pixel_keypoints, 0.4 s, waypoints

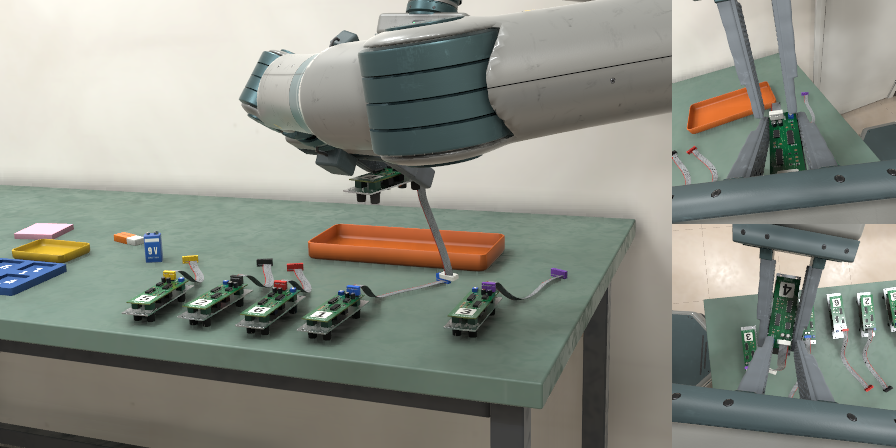R 89 -94 1265, -17 98 -3, -79 -12 61, 30. L 88 -61 1258, 56 30 77, 78 12 -61, 39. Camera 446, -4 -97 -24

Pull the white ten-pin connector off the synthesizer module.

R587245500577388508564386493 L517372500587427502554421497
